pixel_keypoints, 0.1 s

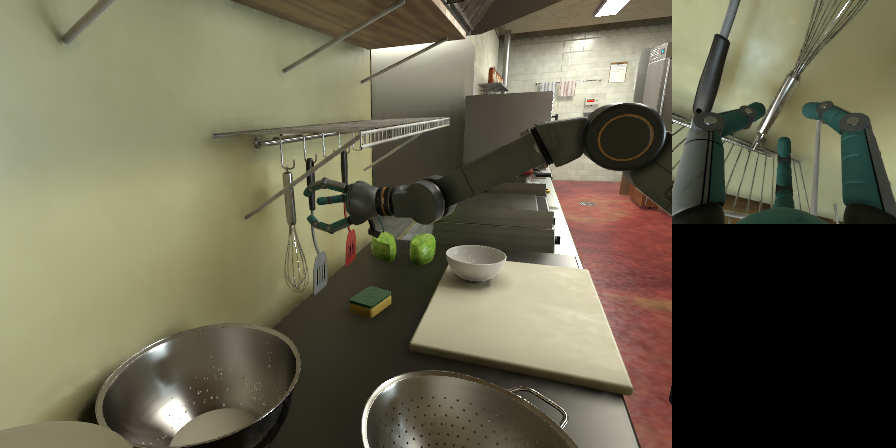R -45 -44 883, -91 1 42, -41 26 -88, 49, tips 0 -33 146, 28 16 147, -28 17 147. Camera 485, -4 -96 -27

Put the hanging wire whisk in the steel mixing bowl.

R521477515479470515464482510t500499501i500500500m500501500
